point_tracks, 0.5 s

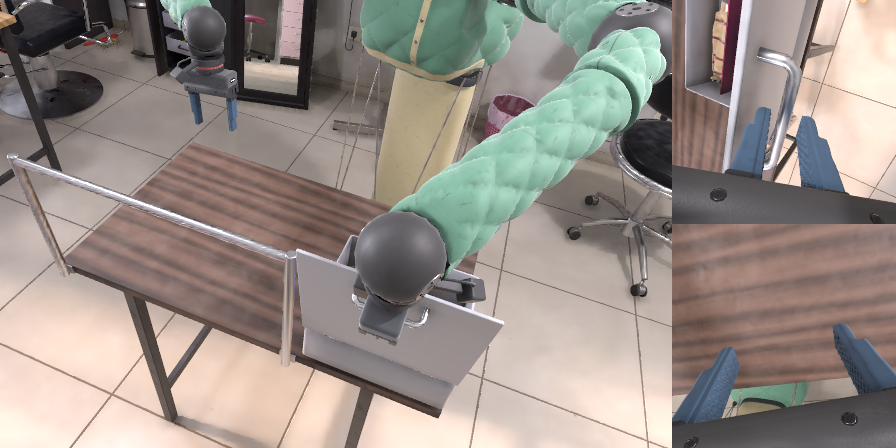R -281 -239 1134, -3 81 59, -94 -22 26, 80. L 71 120 661, 4 43 90, -36 85 -38, 24. Camera 1653, 10 -72 -69
0: (208.3, 69.4, 1.064)
1: (233.4, 124.2, 1.122)
2: (195.9, 117.0, 1.147)
10: (393.2, 283.8, 0.553)
11: (382.3, 326.4, 0.653)
12: (392.8, 296.8, 0.669)

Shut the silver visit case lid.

0: (208.3, 69.3, 1.064)
1: (233.5, 124.2, 1.122)
2: (196.0, 116.9, 1.147)
10: (393.1, 288.0, 0.569)
11: (382.5, 329.0, 0.669)
12: (392.6, 299.9, 0.686)
